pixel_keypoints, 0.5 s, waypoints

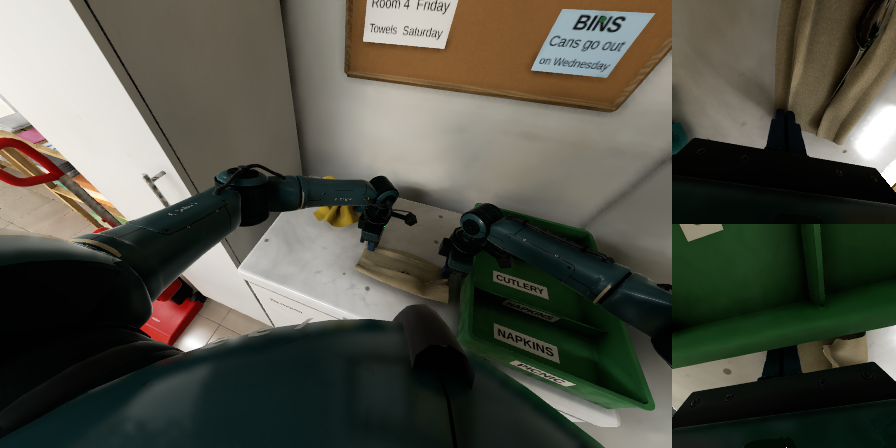R 304 130 639, 1 65 76, -40 70 -59, 2. L 107 65 695, 1 66 75, -40 69 -61, 2. Base. Camera 581, 0 -66 -75

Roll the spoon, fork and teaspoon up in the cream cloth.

R632533410614560438612575432 L537490424532535442536523448 B500500500
